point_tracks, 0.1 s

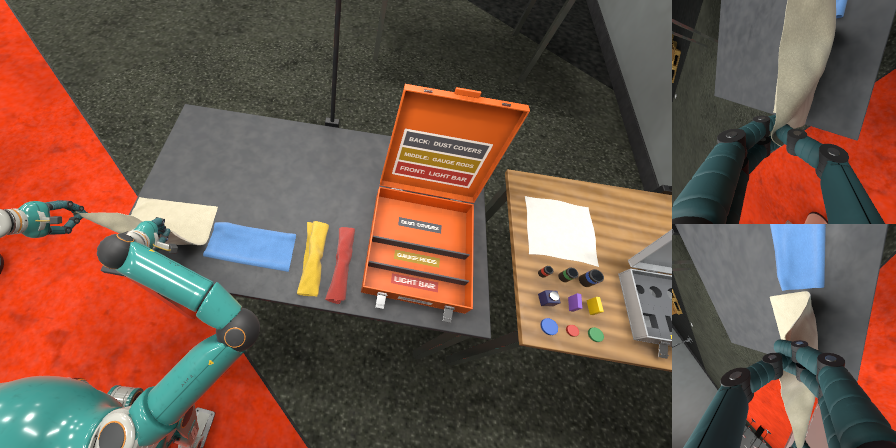R -476 20 947, -10 -16 98, -28 95 12, 0, tips 0 2 143, 12 -3 144, -12 3 146. L -713 -22 955, 23 -10 97, -4 99 12, 0, tips 0 0 144, 12 -6 147, -12 -4 147. Base. Camera 1124, 5 -46 -89
0: (141.6, 239.1, 0.829)
1: (162.1, 226.8, 0.946)
2: (160.5, 233.7, 0.948)
3: (0.000, 0.002, 0.143)
4: (0.012, -0.003, 0.144)
5: (-0.012, 0.003, 0.146)
10: (30.4, 219.0, 0.839)
11: (77.5, 218.5, 0.956)
12: (77.2, 211.3, 0.954)
13: (0.000, 0.000, 0.144)
14: (0.012, -0.006, 0.147)
15: (-0.012, -0.004, 0.147)
base: (0.000, 0.000, 0.000)

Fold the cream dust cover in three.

0: (138.8, 245.5, 0.820)
1: (159.8, 233.4, 0.938)
2: (158.0, 240.4, 0.940)
3: (0.000, 0.025, 0.126)
4: (0.012, -0.018, 0.135)
5: (-0.012, -0.019, 0.134)
10: (27.9, 222.6, 0.835)
11: (75.6, 222.7, 0.952)
12: (75.4, 215.3, 0.950)
13: (0.000, -0.026, 0.126)
14: (0.012, 0.018, 0.134)
15: (-0.012, 0.019, 0.134)
